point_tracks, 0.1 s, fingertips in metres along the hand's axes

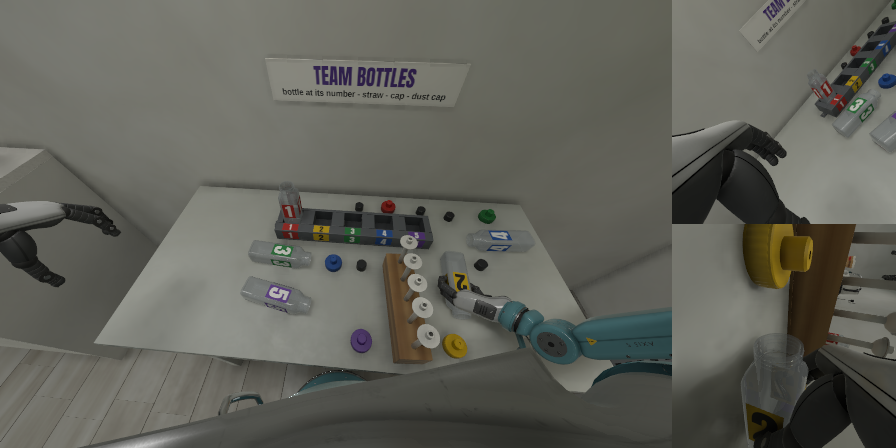R 333 168 618, 13 -26 96, -99 -12 10, 54, tips 15 11 124, 21 81 126, 4 80 126. L -428 49 381, 0 62 79, -26 76 -60, 85, tips 15 3 124, 21 -97 125, 4 -97 125. Base. Camera 622, 0 -62 -78
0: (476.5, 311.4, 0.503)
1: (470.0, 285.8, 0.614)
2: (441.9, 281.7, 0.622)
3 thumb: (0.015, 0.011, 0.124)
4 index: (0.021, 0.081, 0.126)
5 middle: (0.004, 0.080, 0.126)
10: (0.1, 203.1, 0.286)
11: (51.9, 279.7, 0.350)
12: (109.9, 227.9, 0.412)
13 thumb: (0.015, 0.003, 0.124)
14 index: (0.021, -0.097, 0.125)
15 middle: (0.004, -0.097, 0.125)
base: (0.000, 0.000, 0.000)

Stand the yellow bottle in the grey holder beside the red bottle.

0: (476.6, 311.4, 0.503)
1: (467.0, 285.3, 0.615)
2: (445.0, 282.1, 0.621)
3 thumb: (0.015, 0.010, 0.124)
4 index: (0.021, 0.076, 0.126)
5 middle: (0.004, 0.080, 0.125)
10: (0.0, 203.1, 0.286)
11: (51.9, 279.7, 0.349)
12: (109.7, 228.0, 0.412)
13 thumb: (0.015, 0.003, 0.125)
